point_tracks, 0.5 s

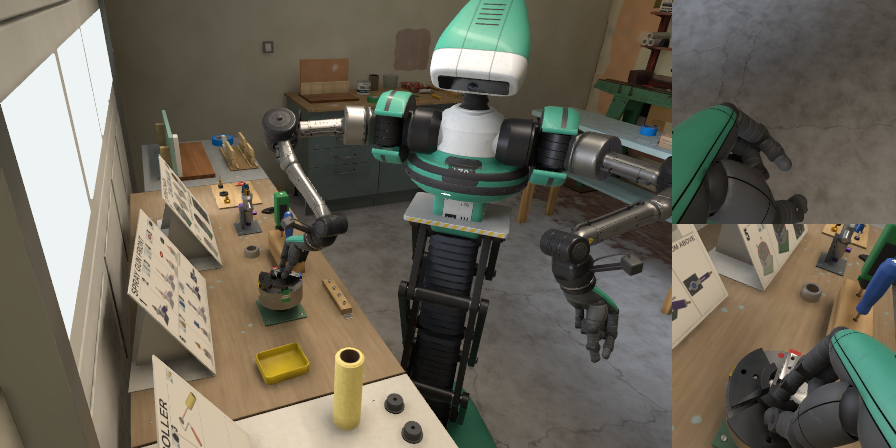R -138 127 1259, -39 88 28, -37 -43 82, 0, tips 16 37 125, 16 57 126, 7 46 63, -10 43 56, -22 42 51. L 486 237 869, -2 100 -3, -80 -3 -59, 13, tips 15 -27 124, 15 -66 125, 7 -44 74, -10 -40 66, -22 -39 60. Base. Camera 832, 3 -89 -45
0: (299.6, 231.4, 1.226)
1: (284.0, 272.8, 1.251)
2: (281.9, 269.0, 1.267)
3: (0.016, 0.037, 0.125)
4: (0.016, 0.057, 0.126)
5: (0.007, 0.046, 0.063)
6: (-0.010, 0.043, 0.056)
7: (-0.022, 0.042, 0.051)
10: (600.0, 286.4, 0.872)
11: (595.3, 353.2, 0.859)
12: (603.8, 350.9, 0.879)
13: (0.015, -0.027, 0.124)
14: (0.015, -0.066, 0.125)
15: (0.007, -0.044, 0.074)
16: (-0.010, -0.040, 0.066)
17: (-0.022, -0.039, 0.060)
base: (0.000, 0.000, 0.000)

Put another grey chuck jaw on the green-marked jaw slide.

0: (299.5, 231.5, 1.229)
1: (283.9, 272.7, 1.254)
2: (282.1, 269.0, 1.271)
3: (0.019, 0.050, 0.120)
4: (0.018, 0.045, 0.121)
5: (0.007, 0.045, 0.063)
10: (600.0, 286.1, 0.873)
11: (595.3, 352.8, 0.860)
12: (603.8, 350.6, 0.879)
15: (0.006, -0.043, 0.073)
16: (-0.010, -0.040, 0.065)
